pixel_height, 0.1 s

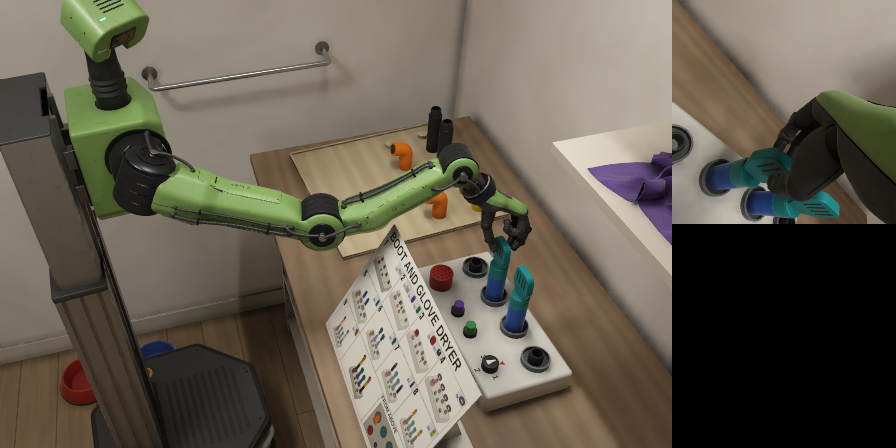R 326 972 1019, 7 95 -30, 96 2 29, 25, tips 15 26 124, 24 66 125, 4 66 126, -10 42 59. Base. Camera 1187, -1 67 75, 100 2 0

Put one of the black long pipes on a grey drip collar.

R502243215500500500501t501500500i500501500m501501500r500499505
